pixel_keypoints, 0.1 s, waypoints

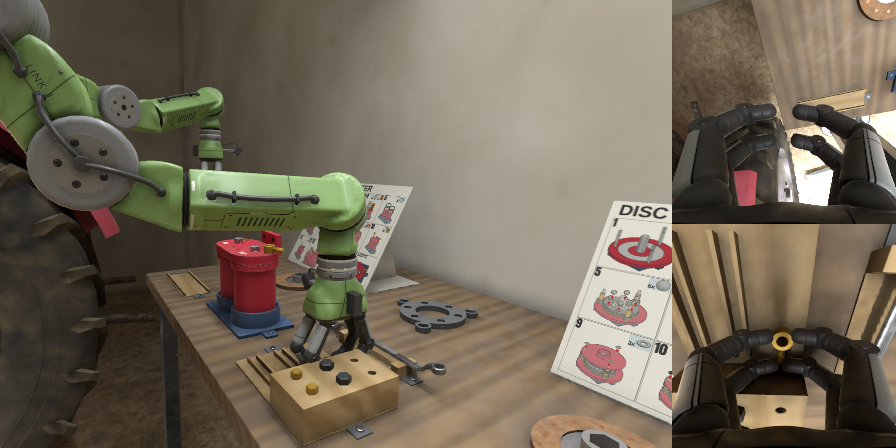R -3 223 604, -2 99 13, 81 -6 59, 16, tips 18 -17 130, 18 15 130, -18 5 131, -18 -14 131. L -369 -95 1181, -2 99 13, 33 13 -93, 15, tips 19 15 131, 18 -16 131, -18 -15 131, -18 16 131. Base. Camera 1109, 2 -99 -14

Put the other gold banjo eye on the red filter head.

R501605497493722505505715492t500504498i500495498m500494496r500506498 L375390499376451496375450503t500500500i500500500m500501500r500499500 B500500500
